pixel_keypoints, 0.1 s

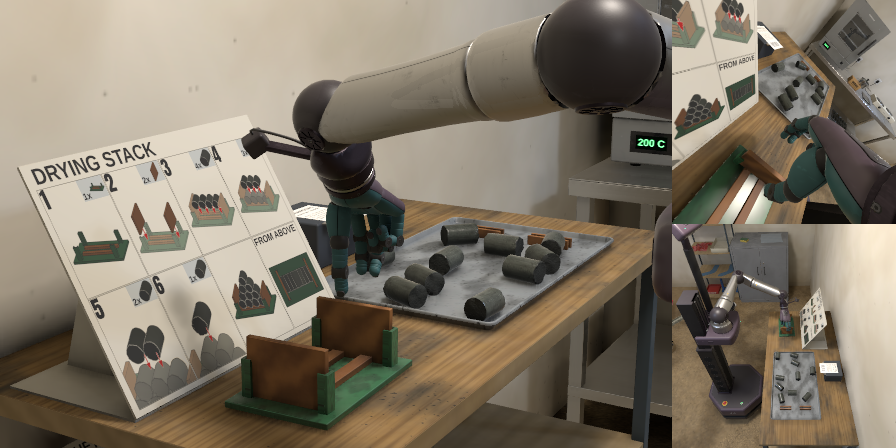R 24 60 1341, 1 97 23, 37 -22 90, 73, tips 15 3 124, 24 91 125, 6 91 125, -10 40 66, -22 40 59. Base. Camera 502, -1 -97 -25

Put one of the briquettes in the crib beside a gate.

R529410526523569524535537529t500500500i500500500m500500500r500500500l500500500 B500500500
